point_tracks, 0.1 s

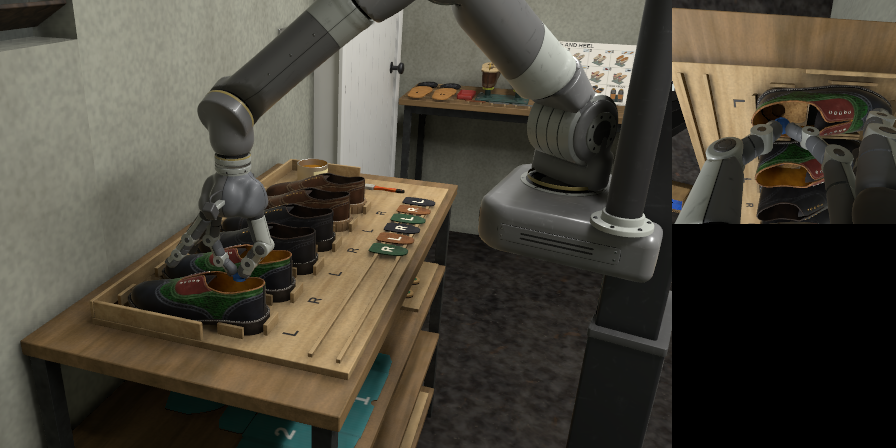R -174 72 1136, -2 92 39, -95 -14 29, 3, tips 0 -14 176, 30 113 167, 0 12 178, -30 110 167. Base. Camera 641, 2 -92 -39
0: (233.9, 200.4, 1.090)
1: (242.5, 264.9, 1.133)
2: (230.7, 262.8, 1.139)
3: (0.000, -0.014, 0.176)
4: (0.030, 0.113, 0.167)
5: (0.000, 0.012, 0.178)
6: (-0.030, 0.110, 0.167)
base: (0.000, 0.000, 0.000)

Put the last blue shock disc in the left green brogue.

0: (234.0, 206.8, 1.093)
1: (241.8, 270.7, 1.136)
2: (231.6, 268.9, 1.142)
3: (0.000, -0.012, 0.175)
4: (0.030, 0.117, 0.164)
5: (0.000, 0.008, 0.176)
